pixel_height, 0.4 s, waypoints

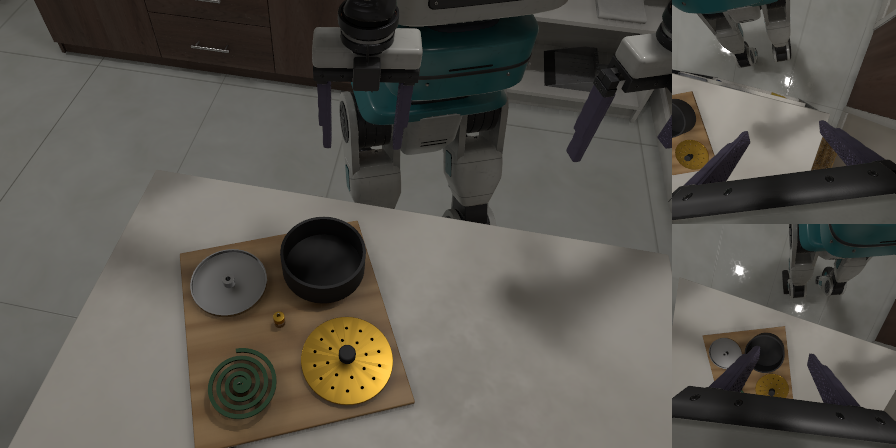R 39 565 561, 1 100 0, 100 -1 -3, 88. L 399 551 537, 0 100 0, 98 0 19, 128. Base. Camera 813, 0 81 59, 100 0 0

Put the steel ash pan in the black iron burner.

R289200164500550501460 L622142261 B500500500
